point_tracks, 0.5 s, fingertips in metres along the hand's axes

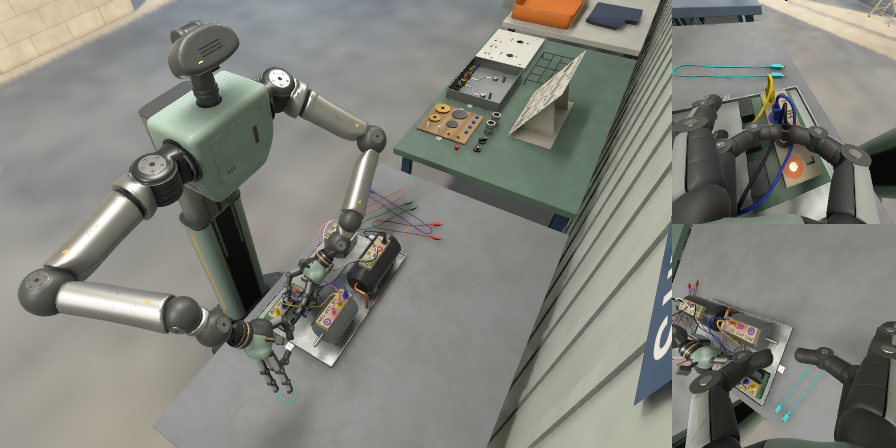R -111 303 1068, 64 35 69, -10 92 -38, 22, tips 0 -21 129, 23 101 131, 0 19 130, -23 103 129. L -149 230 1385, -68 73 4, -59 -58 56, 4, tips 0 13 129, 23 -76 146, 0 -9 131, -23 -76 146. Base. Camera 1247, -4 -66 -75
0: (253.3, 336.6, 0.985)
1: (291.4, 336.2, 1.076)
2: (289.1, 353.5, 1.060)
3 thumb: (0.000, -0.021, 0.129)
4 index: (0.023, 0.101, 0.131)
5 middle: (0.000, 0.019, 0.130)
6 ring: (-0.023, 0.103, 0.129)
10: (314.0, 267.3, 1.381)
11: (286.8, 291.9, 1.392)
12: (290.7, 296.9, 1.379)
13 thumb: (0.000, 0.013, 0.129)
14 index: (0.023, -0.076, 0.146)
15 middle: (0.000, -0.009, 0.131)
16 ring: (-0.023, -0.076, 0.146)
base: (0.000, 0.000, 0.000)

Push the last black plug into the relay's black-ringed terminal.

0: (253.3, 336.9, 0.985)
1: (291.4, 336.5, 1.076)
2: (289.1, 353.6, 1.060)
3 thumb: (0.000, -0.020, 0.129)
4 index: (0.023, 0.104, 0.128)
6 ring: (-0.023, 0.103, 0.128)
10: (314.3, 269.0, 1.388)
11: (287.6, 293.8, 1.399)
12: (290.9, 298.0, 1.387)
13 thumb: (0.000, -0.007, 0.115)
14 index: (0.023, -0.077, 0.145)
15 middle: (0.000, 0.022, 0.105)
16 ring: (-0.023, -0.077, 0.145)
